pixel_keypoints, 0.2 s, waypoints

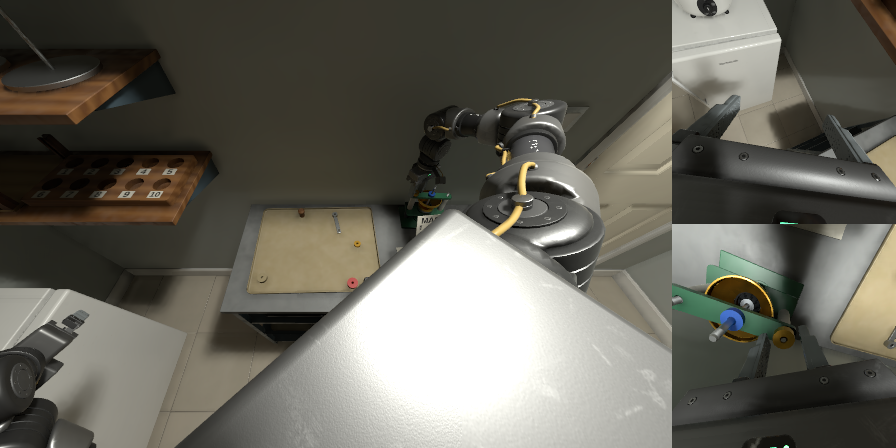R 315 -127 883, 0 59 81, -86 42 -30, 39. L -546 225 421, -61 10 79, 54 -68 50, 110. Base. Head -41 54. Camera 810, 0 -59 -81

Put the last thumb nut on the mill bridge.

R589411486585444487574452487 L177716500 B500500500
